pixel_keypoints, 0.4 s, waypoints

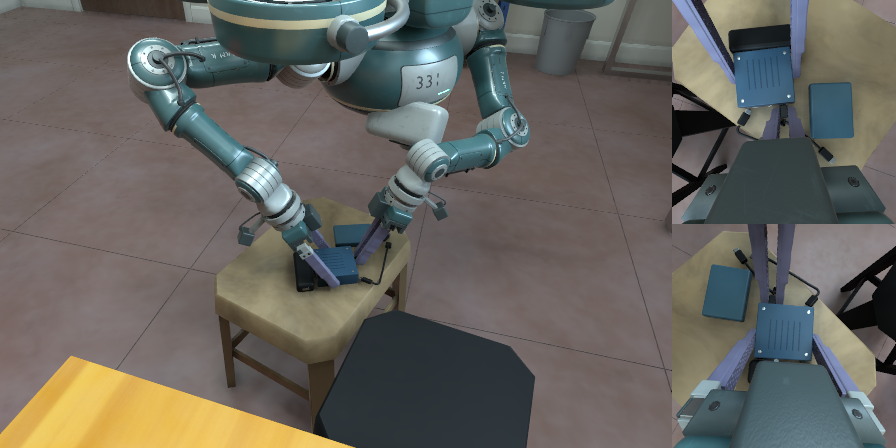R -13 76 895, 48 63 61, 15 62 -77, 77. L 48 59 923, -46 73 51, -15 -63 77, 11. Camera 940, 0 -78 -63

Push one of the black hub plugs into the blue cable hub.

R455499503488535497494584506 L556476502523538498525550506
